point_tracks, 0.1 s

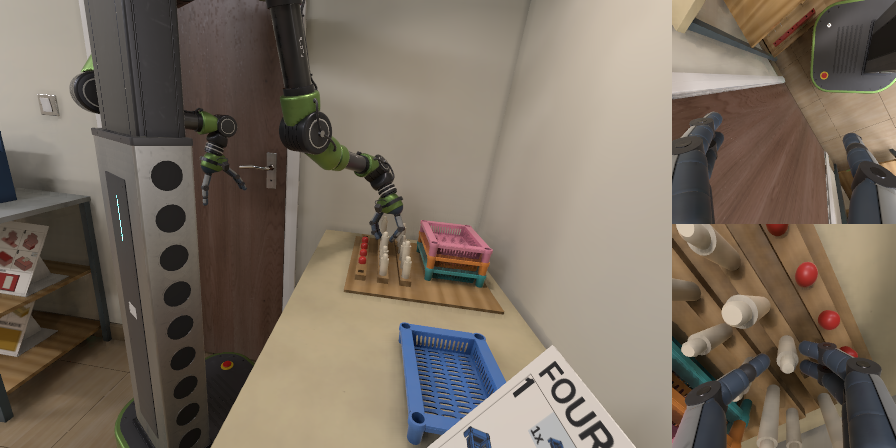R 171 44 1074, -8 95 30, -82 -24 52, 31, tips 0 -24 144, 12 24 146, -12 24 146. L -404 -111 1125, 13 86 49, -70 43 -56, 126, tips 0 75 145, 12 -74 147, -12 -74 147. Base. Camera 437, 8 -95 -31
0: (389.2, 202.1, 1.037)
1: (391.3, 237.6, 1.060)
2: (378.0, 233.8, 1.087)
3: (0.000, -0.024, 0.144)
4: (0.012, 0.024, 0.146)
5: (-0.012, 0.024, 0.146)
10: (212.7, 160.6, 1.066)
11: (204.5, 200.3, 1.084)
12: (241.1, 185.1, 1.166)
13: (0.000, 0.075, 0.145)
14: (0.012, -0.074, 0.147)
15: (-0.012, -0.074, 0.147)
base: (0.000, 0.000, 0.000)

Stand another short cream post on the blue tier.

0: (388.6, 204.9, 1.039)
1: (389.7, 240.0, 1.065)
2: (378.4, 236.8, 1.087)
3: (0.000, -0.017, 0.142)
4: (0.012, 0.018, 0.145)
5: (-0.012, 0.018, 0.145)
10: (212.7, 160.7, 1.066)
11: (204.6, 200.3, 1.084)
12: (241.1, 185.1, 1.167)
